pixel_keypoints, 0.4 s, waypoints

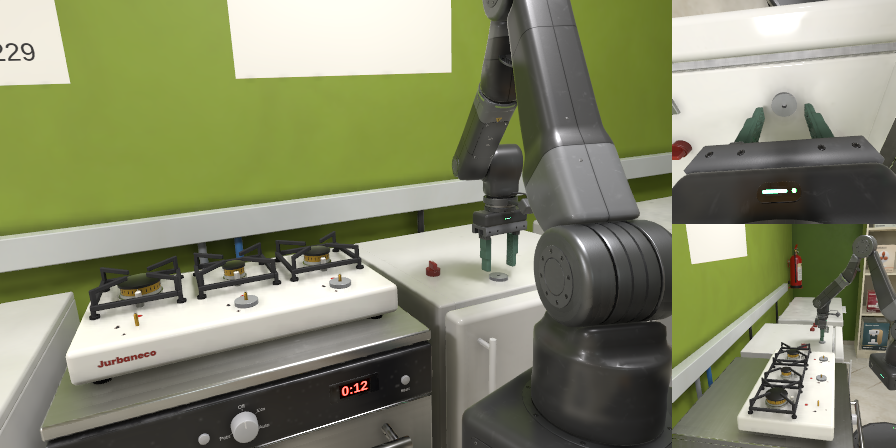R 364 87 977, 7 97 23, -93 14 -34, 58. Base. Camera 1215, -7 -97 -23

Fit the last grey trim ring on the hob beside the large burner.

R662494505674567505646576505 B500500500
